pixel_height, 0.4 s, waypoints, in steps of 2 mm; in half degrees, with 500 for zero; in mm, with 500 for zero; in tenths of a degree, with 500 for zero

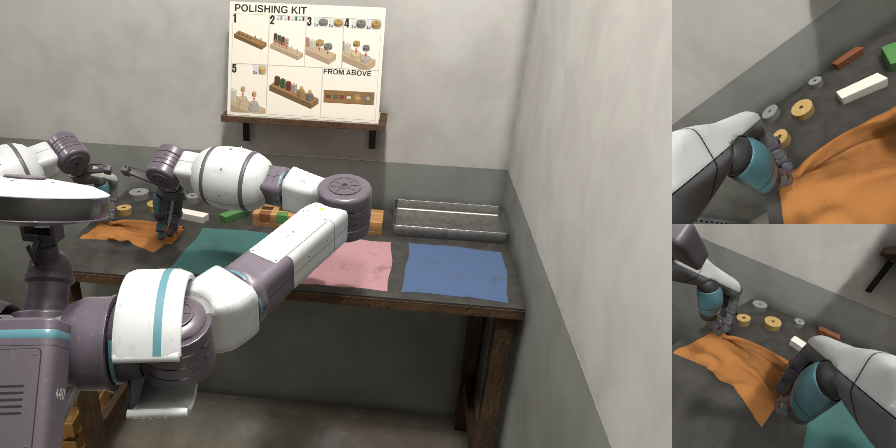R -436 736 1503, -22 98 -4, 11 6 99, 6, tips 21 45 153, 30 71 154, 6 71 155. L -624 750 1619, -1 100 0, -11 0 -99, 0, tips 21 -49 153, 30 -65 155, 5 -65 153. Base. Camera 1582, 1 43 91, 100 -3 0

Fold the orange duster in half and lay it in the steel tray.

R165216435504501487499t500500501i500499500m500500500 L106214416t502478491i499515493m500503498 B500500500
